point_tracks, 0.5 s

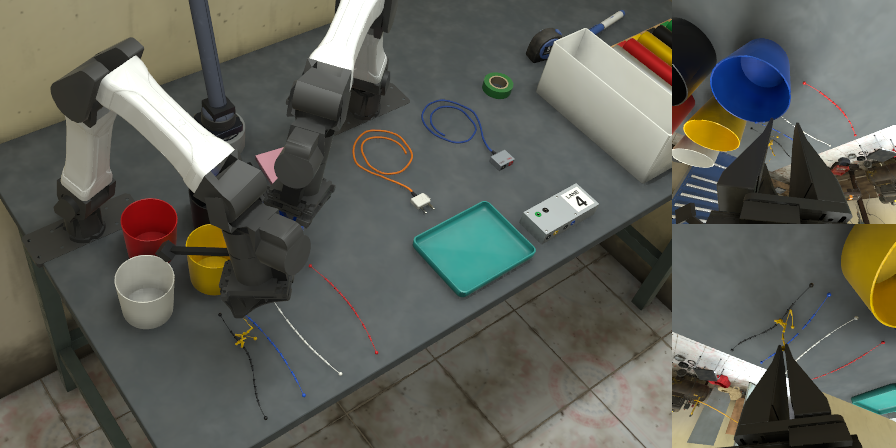R -148 131 1308, 12 71 70, 11 -71 70, 5. L -58 -9 1399, -22 79 58, 91 37 -16, 26. Camera 1188, 10 -63 -77
0: (219.7, 256.0, 1.224)
1: (235.2, 316.4, 1.300)
2: (238.2, 303.7, 1.317)
10: (314.9, 155.2, 1.329)
11: (312.3, 222.5, 1.395)
12: (286.4, 211.8, 1.402)

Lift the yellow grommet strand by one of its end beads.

0: (189.7, 216.9, 1.178)
1: (218.5, 284.1, 1.245)
2: (217.0, 274.3, 1.262)
10: (315.0, 155.2, 1.329)
11: (312.4, 222.4, 1.395)
12: (286.5, 211.7, 1.402)
